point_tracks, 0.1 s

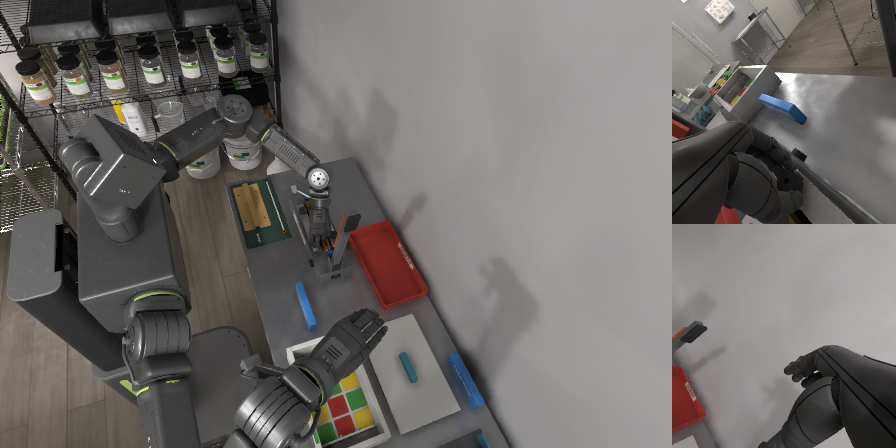R 22 184 658, 27 22 94, 60 -80 2, 81, tips 13 -10 103, 18 89 104, 3 90 105, -11 90 102, -24 88 86. L -66 45 1262, -7 58 81, -3 -81 58, 17, tips 12 -25 104, 20 -54 106, 6 -54 105, -8 -33 50, -18 -33 45. Base. Camera 1978, 7 -59 -80
0: (327.0, 341.0, 0.545)
1: (329.8, 362.9, 0.657)
2: (367.7, 312.5, 0.658)
3: (0.013, -0.010, 0.103)
4: (0.018, 0.089, 0.104)
5: (0.003, 0.090, 0.105)
6: (-0.011, 0.090, 0.102)
7: (-0.024, 0.088, 0.086)
10: (314.7, 214.3, 1.164)
11: (313.6, 232.7, 1.272)
12: (313.6, 242.7, 1.251)
13: (0.012, -0.025, 0.104)
14: (0.020, -0.054, 0.106)
15: (0.006, -0.054, 0.105)
16: (-0.008, -0.033, 0.050)
17: (-0.018, -0.033, 0.045)
base: (0.000, 0.000, 0.000)

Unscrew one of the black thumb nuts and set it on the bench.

0: (327.4, 340.9, 0.546)
1: (330.0, 362.8, 0.657)
2: (368.0, 312.5, 0.659)
10: (314.7, 214.0, 1.164)
11: (311.4, 235.1, 1.266)
12: (315.4, 240.1, 1.256)
13: (0.016, -0.046, 0.096)
14: (0.018, -0.042, 0.102)
15: (0.005, -0.043, 0.100)
16: (-0.008, -0.034, 0.049)
17: (-0.017, -0.033, 0.045)
